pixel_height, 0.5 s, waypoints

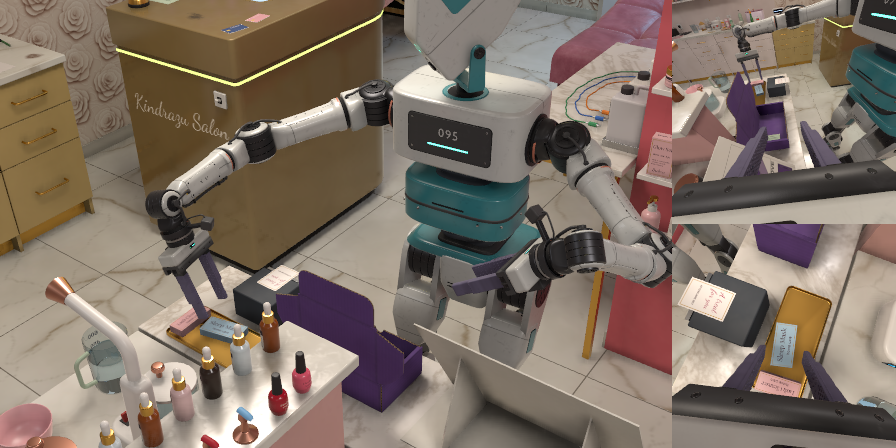R -327 1149 1496, 31 94 -15, -44 0 -90, 68. L 217 940 1273, -64 58 51, 63 0 78, 61. Base. Camera 1233, -2 53 84, 100 4 0

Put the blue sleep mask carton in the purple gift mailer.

R220326023500499500492 L469279293 B500500500
